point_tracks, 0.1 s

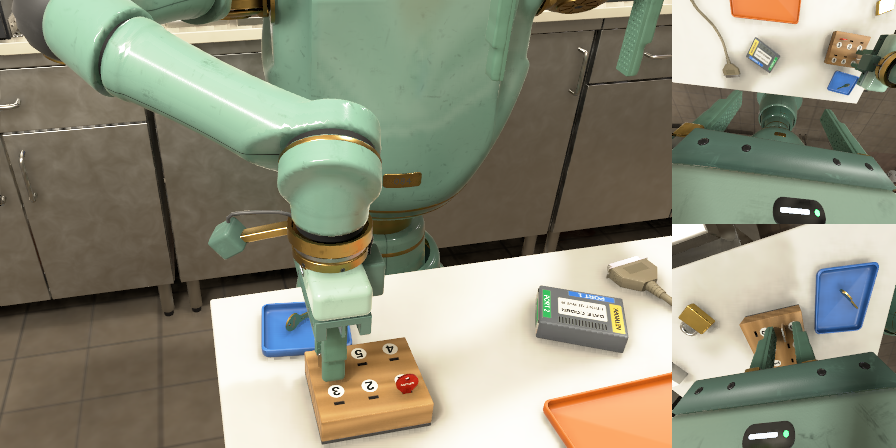R -6 123 602, -1 83 56, -21 -54 81, 24. L 197 -140 552, -1 83 56, -99 6 -11, 110. Camera 489, 1 -83 -56
0: (328.8, 250.8, 0.535)
1: (333.3, 370.8, 0.584)
2: (323.9, 337.7, 0.620)
10: (595.9, -92.9, 0.485)
11: (490.0, 63.2, 0.545)
12: (633.6, 58.3, 0.559)

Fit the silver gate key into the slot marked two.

0: (328.7, 252.8, 0.537)
1: (333.3, 372.4, 0.586)
2: (323.9, 339.4, 0.622)
10: (595.7, -93.0, 0.485)
11: (489.8, 63.1, 0.545)
12: (633.5, 58.2, 0.559)
